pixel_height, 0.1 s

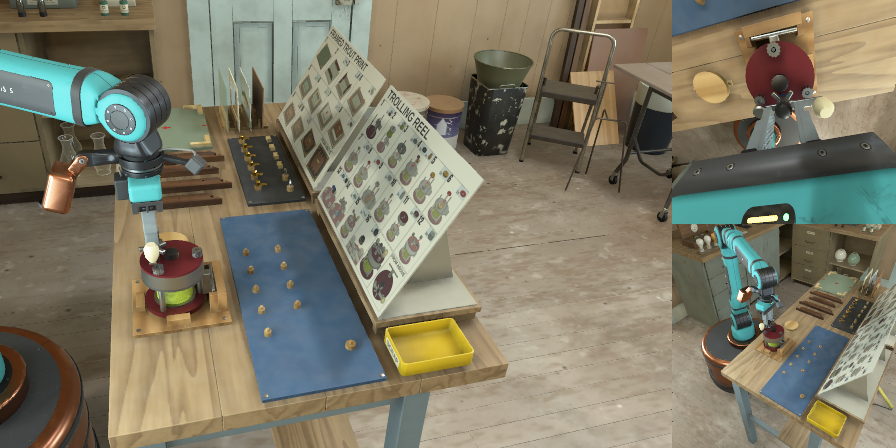R -279 590 855, 0 100 0, 29 0 -96, 29. Camera 742, 3 54 84, 100 -6 0

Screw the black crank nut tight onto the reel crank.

R150232152500429500500
